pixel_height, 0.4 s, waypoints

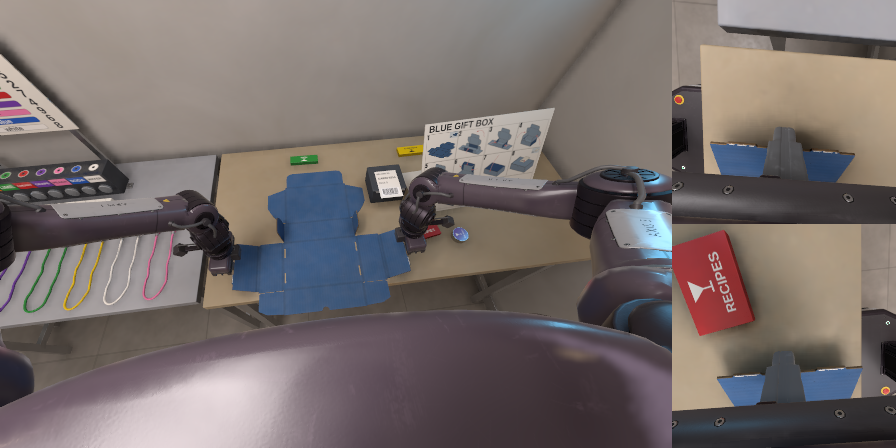R 225 729 334, 13 99 1, 11 0 -99, 0. L -316 728 270, -13 99 -1, -12 0 99, 0. Base. Camera 774, 0 87 49, 100 0 0

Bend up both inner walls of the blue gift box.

R391244065500500503500 L246260064500500497501 B500500500
